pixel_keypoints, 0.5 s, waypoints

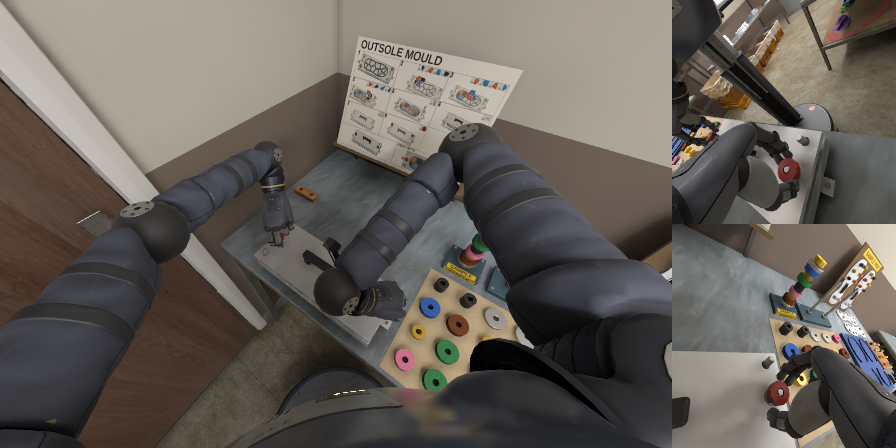R 98 191 546, 0 61 79, 96 -22 17, 38, tips 15 20 124, 24 74 126, 7 73 125, -10 40 66, -21 39 59. L -167 35 669, 0 62 79, -17 -78 61, 27, tips 16 -26 124, 24 -67 125, 7 -67 126, -10 -43 56, -22 -42 51. Base. Head -14 52. Camera 630, 0 -61 -79

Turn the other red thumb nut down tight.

R549589502531624503550616500t500505500i500494500m500494500r500500500l500499499 L432475499441508495441525503t500501500i500499500m500499500r499500500l500500500 E500500
